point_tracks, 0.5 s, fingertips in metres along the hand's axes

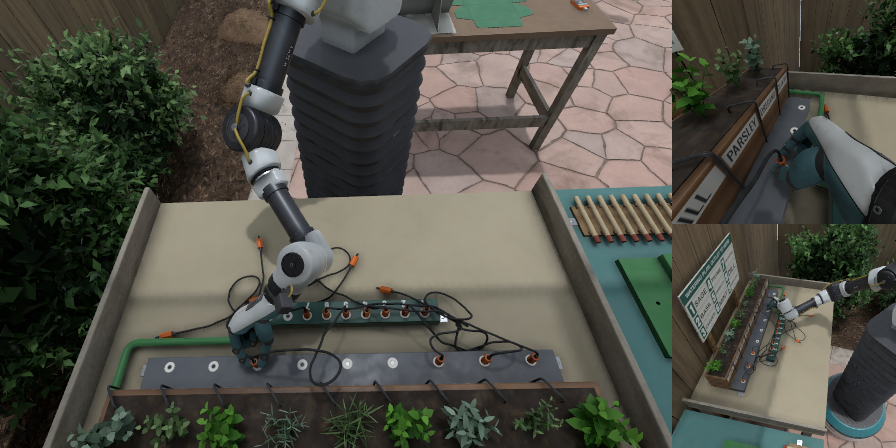R -159 265 669, 4 96 28, -100 3 3, 3, tips 15 33 125, 16 58 125, 7 45 65, -10 42 58, -22 41 52. Base. Camera 758, -4 -56 -83
0: (245.9, 304.4, 0.635)
1: (258.7, 359.7, 0.669)
2: (246.8, 360.0, 0.669)
3 thumb: (0.015, 0.033, 0.125)
4 index: (0.016, 0.058, 0.125)
5 middle: (0.007, 0.045, 0.065)
6 ring: (-0.010, 0.042, 0.058)
7 little: (-0.022, 0.041, 0.052)
base: (0.000, 0.000, 0.000)

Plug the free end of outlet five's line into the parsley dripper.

0: (247.1, 305.9, 0.643)
1: (259.0, 360.6, 0.676)
2: (248.7, 360.8, 0.677)
3 thumb: (0.016, 0.049, 0.120)
4 index: (0.018, 0.043, 0.120)
5 middle: (0.007, 0.045, 0.064)
6 ring: (-0.010, 0.043, 0.056)
